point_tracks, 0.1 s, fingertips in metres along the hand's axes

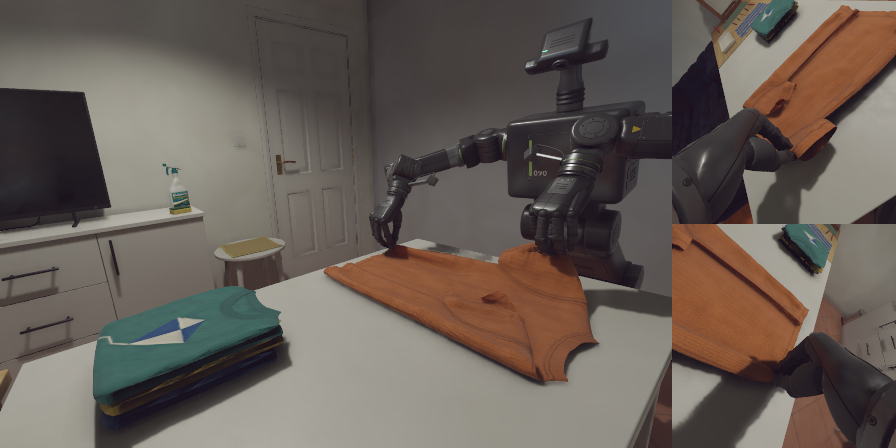R 156 58 854, 14 95 27, -80 27 -53, 0, tips 15 39 125, 22 51 126, 4 48 124, -13 47 122, -27 49 109. L 414 45 594, 14 95 28, 88 -25 41, 0, tips 15 -39 125, 21 -51 126, 6 -50 126, -13 -47 122, -28 -49 109. Base. Camera 293, -7 -97 -22
0: (386.1, 202.2, 0.821)
1: (392.4, 242.3, 0.859)
2: (387.4, 244.4, 0.849)
3 thumb: (0.015, 0.039, 0.125)
4 index: (0.022, 0.051, 0.126)
5 middle: (0.004, 0.048, 0.124)
6 ring: (-0.013, 0.047, 0.122)
7 little: (-0.027, 0.049, 0.109)
10: (549.0, 186.0, 0.560)
11: (548.5, 244.6, 0.598)
12: (542.6, 247.5, 0.589)
13 thumb: (0.015, -0.039, 0.125)
14 index: (0.021, -0.051, 0.126)
15 middle: (0.006, -0.050, 0.126)
16 ring: (-0.013, -0.047, 0.122)
17 little: (-0.028, -0.049, 0.109)
base: (0.000, 0.000, 0.000)

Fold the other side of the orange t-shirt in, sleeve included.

0: (384.2, 201.1, 0.816)
1: (391.3, 241.1, 0.855)
2: (386.3, 243.4, 0.845)
3 thumb: (0.020, 0.079, 0.101)
4 index: (0.018, 0.026, 0.113)
5 middle: (0.005, 0.039, 0.119)
10: (544.6, 179.2, 0.544)
11: (545.0, 239.3, 0.583)
12: (538.8, 242.4, 0.575)
13 thumb: (0.021, -0.082, 0.101)
14 index: (0.019, -0.027, 0.114)
15 middle: (0.005, -0.039, 0.119)
16 ring: (-0.013, -0.048, 0.122)
17 little: (-0.028, -0.050, 0.109)
